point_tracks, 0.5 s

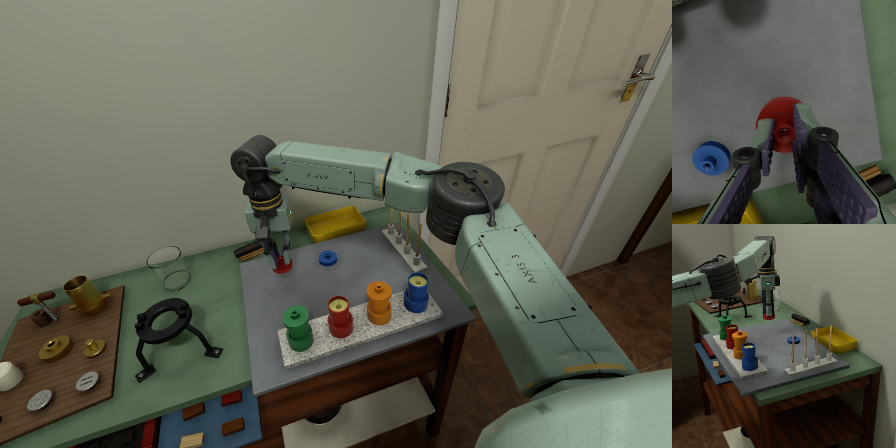R -127 75 736, 8 79 61, -100 6 5, 15. Base. Camera 596, -8 -80 -60
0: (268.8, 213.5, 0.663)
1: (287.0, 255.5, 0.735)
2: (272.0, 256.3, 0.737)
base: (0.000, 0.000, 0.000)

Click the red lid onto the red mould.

0: (299.0, 221.5, 0.578)
1: (315.0, 268.7, 0.648)
2: (300.8, 269.5, 0.650)
